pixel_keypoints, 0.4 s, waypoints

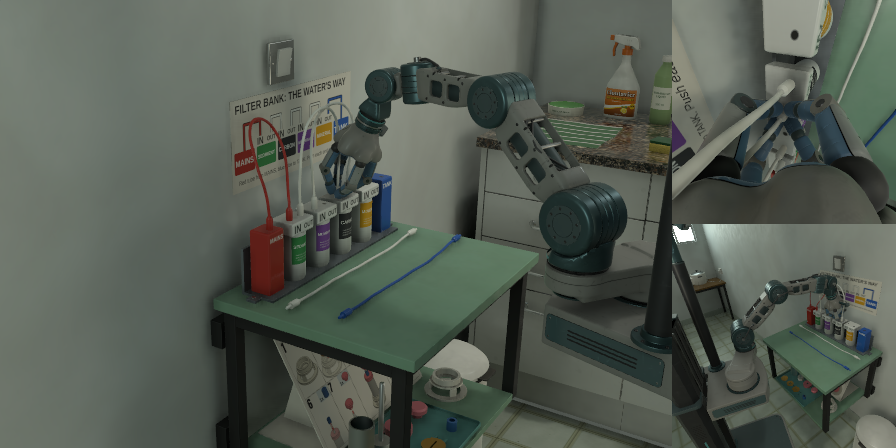R 5 -77 1849, -38 80 46, 23 56 -80, 8, tips 0 -15 156, 13 0 156, 0 12 156, -13 0 156. Camera 719, 1 -94 -34

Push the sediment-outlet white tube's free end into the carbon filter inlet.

R523376499500440498503448501t500526483i465498472m500464470r537498471
